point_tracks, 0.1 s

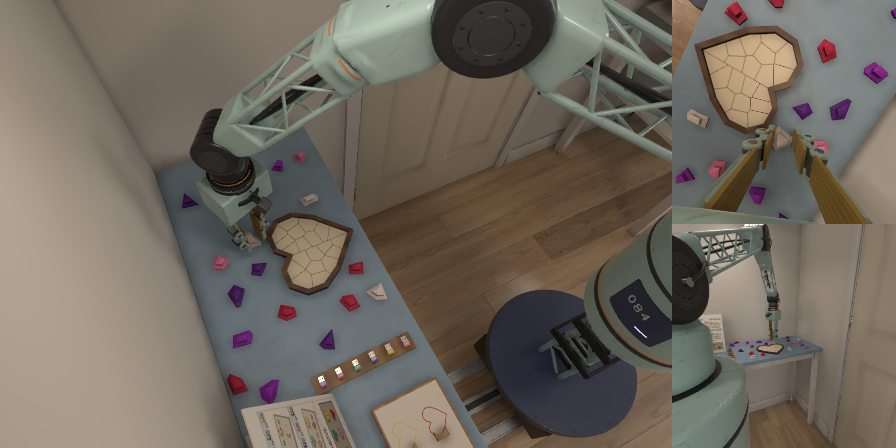R -200 30 1051, -1 50 86, -68 64 -37, 34. Base. Camera 986, 1 -50 -87
0: (242.1, 208.7, 0.947)
1: (259.5, 228.2, 1.061)
2: (242.4, 242.9, 1.041)
base: (0.000, 0.000, 0.000)

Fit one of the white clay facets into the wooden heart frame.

0: (240.9, 208.2, 0.951)
1: (258.3, 227.7, 1.065)
2: (241.2, 242.3, 1.044)
